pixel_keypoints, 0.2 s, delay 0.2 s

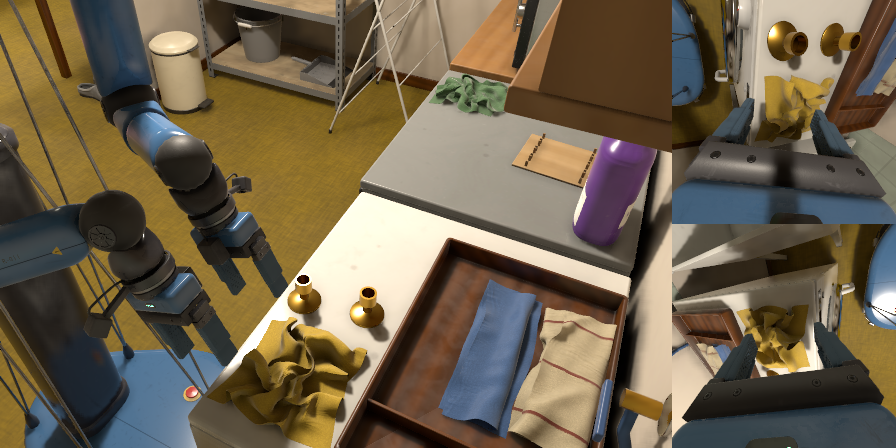R -184 175 778, 38 80 47, -80 4 59, 80. L -123 94 866, 38 80 47, 81 -4 -59, 80. Base. Camera 1610, 0 -74 -67

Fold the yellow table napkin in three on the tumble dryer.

R325586504395688503347677503 L386495504446589503400586503 B500503500
